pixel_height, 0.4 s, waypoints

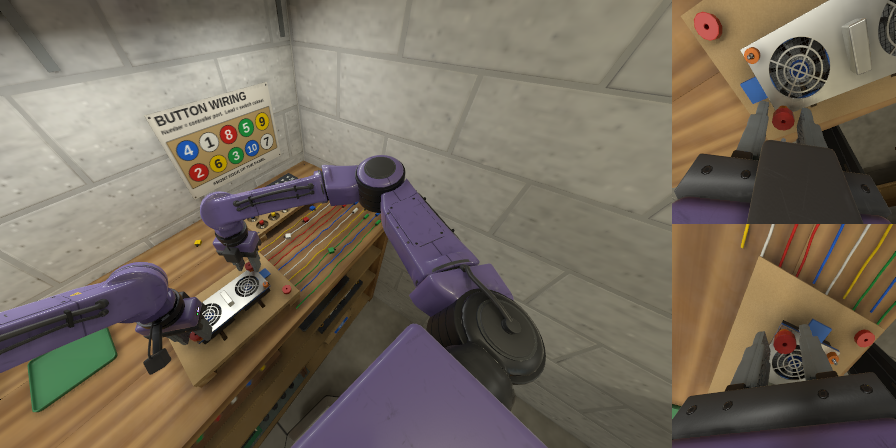R -243 534 348, 0 100 -1, 100 0 -8, 36. L -313 535 167, 0 100 0, 98 0 20, 36. Base. Camera 630, 0 72 69, 100 0 0

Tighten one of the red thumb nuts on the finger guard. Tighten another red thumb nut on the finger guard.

R248264096501386500500 L195334095500386500500 B500500500
